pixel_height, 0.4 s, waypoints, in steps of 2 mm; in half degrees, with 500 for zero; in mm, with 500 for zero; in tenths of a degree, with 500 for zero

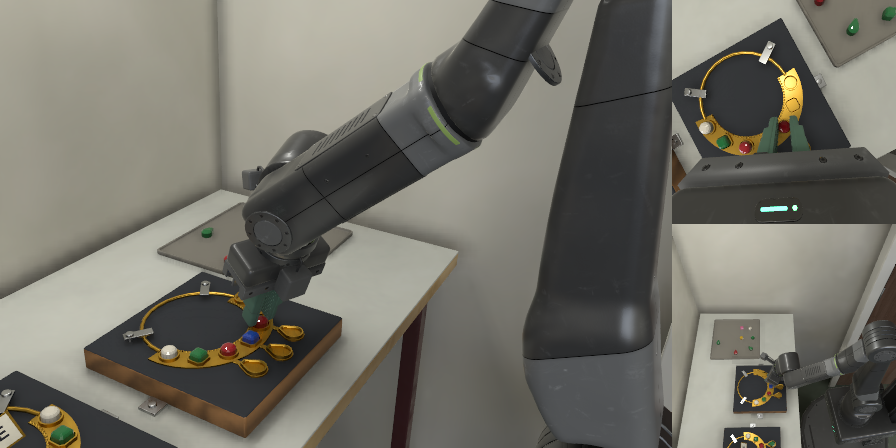R -73 433 676, -24 92 30, 78 0 63, 16. Base. Camera 1286, 2 42 91, 100 -5 0

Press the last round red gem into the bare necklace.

R259320419499500499484 B500500500
